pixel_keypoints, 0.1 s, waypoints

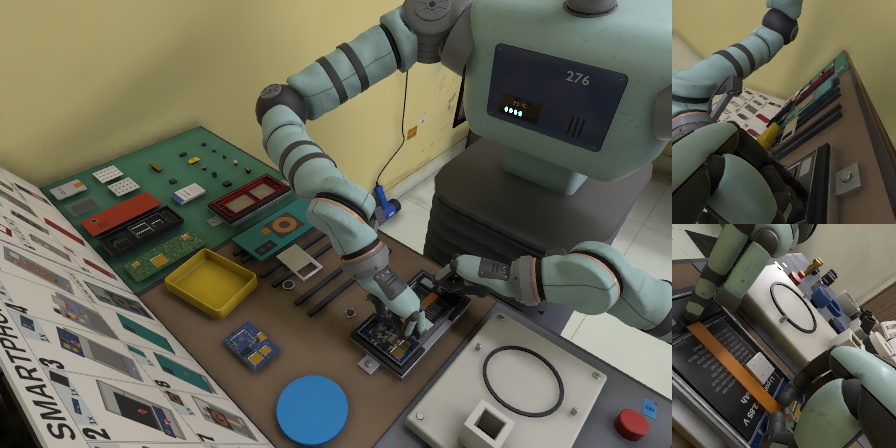R 87 155 626, 1 78 62, 72 42 -54, 2, tips 15 28 91, 15 48 92, 6 38 53. L 167 104 673, -42 55 72, 84 54 8, 0, tips 18 -37 67, 14 -43 105, 5 -37 62. Base. Camera 537, 1 -77 -64

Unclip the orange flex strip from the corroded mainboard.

R565572503553655500563665504t500502499i500498499m500500500 L653547512608610510598601510t500500500i498493501m500500500 B500500500
